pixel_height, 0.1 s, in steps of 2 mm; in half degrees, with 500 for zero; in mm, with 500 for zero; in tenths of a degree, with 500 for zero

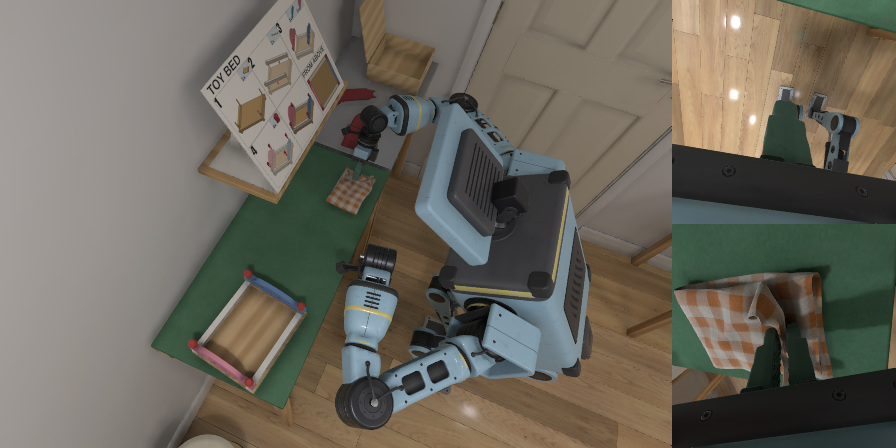R 145 1160 868, -17 91 -38, 37 42 83, 9. L 156 1093 419, 0 100 0, 39 0 92, 0. Base. Camera 1965, 5 86 50, 100 -6 0

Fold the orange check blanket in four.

R356175402500500500517 L367292436 B500500500
